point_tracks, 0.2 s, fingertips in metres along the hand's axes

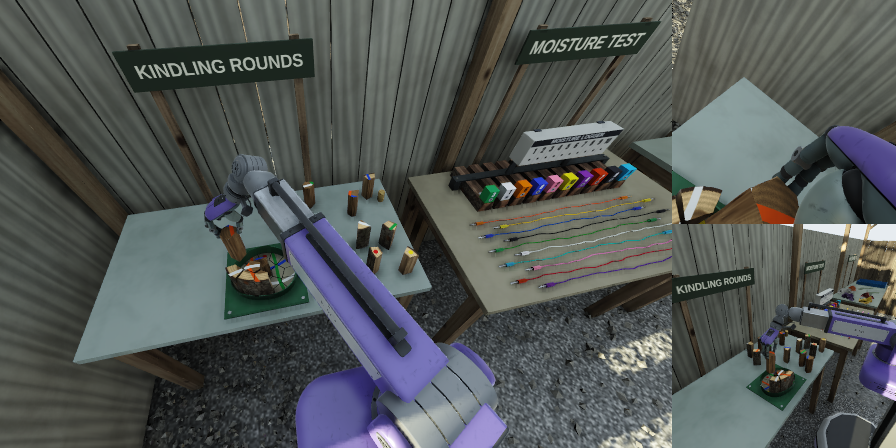R -315 21 782, 0 64 77, -99 12 -10, 38, tips 15 18 122, 24 73 123, 6 71 123, -8 28 64, -17 31 56. Base. Head -12 50. Camera 874, 0 -64 -77
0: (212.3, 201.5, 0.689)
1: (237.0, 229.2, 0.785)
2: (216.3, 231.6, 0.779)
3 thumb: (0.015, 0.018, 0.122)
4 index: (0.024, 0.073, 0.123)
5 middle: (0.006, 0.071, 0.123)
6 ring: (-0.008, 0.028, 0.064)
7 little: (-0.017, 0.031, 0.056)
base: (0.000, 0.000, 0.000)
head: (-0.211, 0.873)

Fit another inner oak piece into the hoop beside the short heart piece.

0: (213.8, 204.7, 0.700)
1: (235.6, 232.1, 0.794)
2: (220.4, 233.9, 0.790)
3 thumb: (0.019, 0.055, 0.107)
4 index: (0.021, 0.052, 0.119)
5 middle: (0.006, 0.052, 0.116)
6 ring: (-0.008, 0.028, 0.063)
